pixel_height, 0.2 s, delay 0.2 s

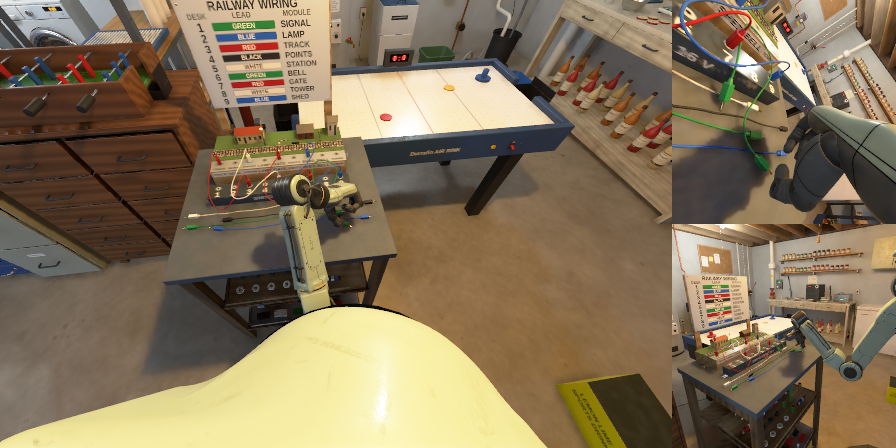R 39 625 473, 38 91 -14, 53 -9 84, 11, tips 22 35 129, 24 78 131, 8 53 89, -13 48 80. Base. Camera 668, 0 81 58, 100 0 0

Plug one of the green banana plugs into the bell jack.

R344213047503506498502t500498500i500502500m500500500r500500500 B500500500
